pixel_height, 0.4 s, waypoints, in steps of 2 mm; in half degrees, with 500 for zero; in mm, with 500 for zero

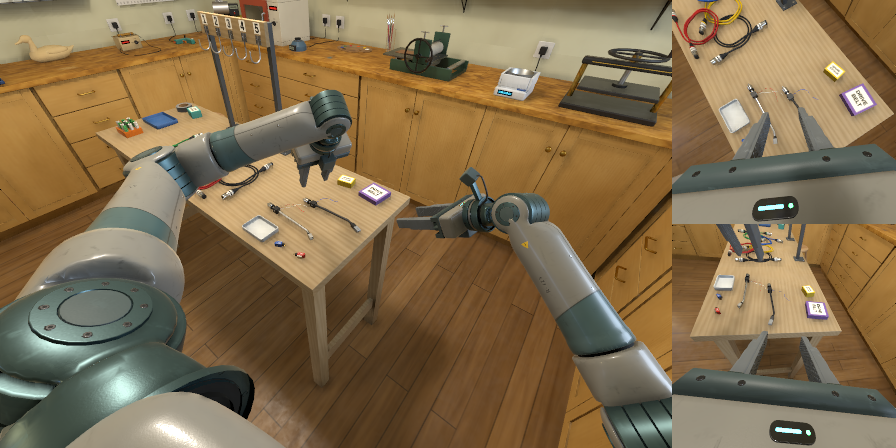R 190 486 560, -51 59 63, 78 1 62, 60. L -60 451 680, -19 86 46, 90 -3 43, 53. Camera 1422, 0 67 74, 100 0 0

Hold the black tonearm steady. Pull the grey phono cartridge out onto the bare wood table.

R372217440502509501485 L322192444489460496491
